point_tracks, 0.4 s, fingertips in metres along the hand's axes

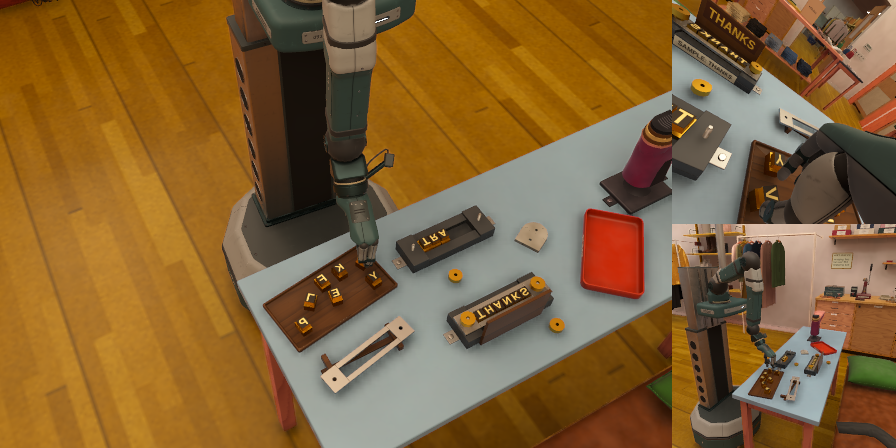R 57 57 1359, 2 59 80, 19 79 -59, 16, tips 15 25 124, 15 69 126, 7 43 74. Camera 1894, -1 -59 -80
0: (364.7, 215.2, 1.262)
1: (361.7, 244.3, 1.370)
2: (365.6, 259.2, 1.348)
3 thumb: (0.015, 0.025, 0.124)
4 index: (0.015, 0.069, 0.126)
5 middle: (0.007, 0.043, 0.074)

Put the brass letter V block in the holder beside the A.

0: (346.4, 214.1, 1.272)
1: (363.8, 244.6, 1.372)
2: (361.0, 259.3, 1.350)
4 index: (0.015, 0.069, 0.125)
5 middle: (0.006, 0.043, 0.074)
